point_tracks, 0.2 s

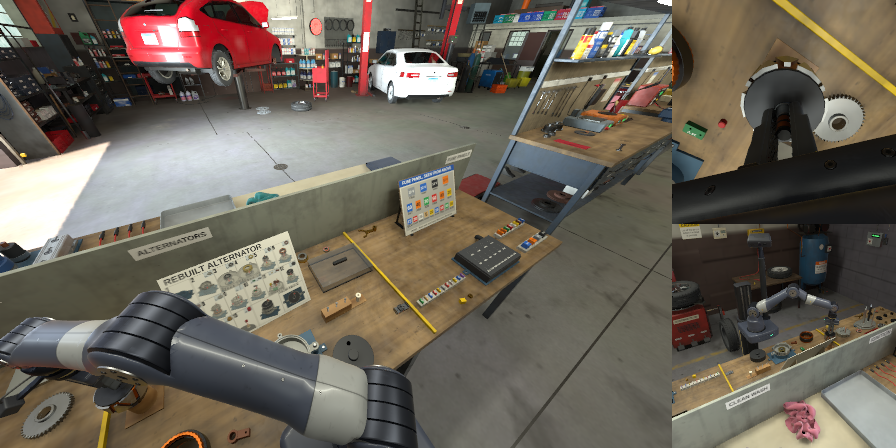R -555 390 550, 1 78 63, -99 -10 13, 15. Base. Camera 820, 0 -78 -63
0: (72.8, 362.8, 0.475)
1: (115.0, 383.0, 0.548)
2: (103.0, 380.3, 0.552)
base: (0.000, 0.000, 0.000)

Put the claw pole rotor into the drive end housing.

0: (58.4, 348.8, 0.438)
1: (102.7, 371.9, 0.512)
2: (95.3, 370.2, 0.515)
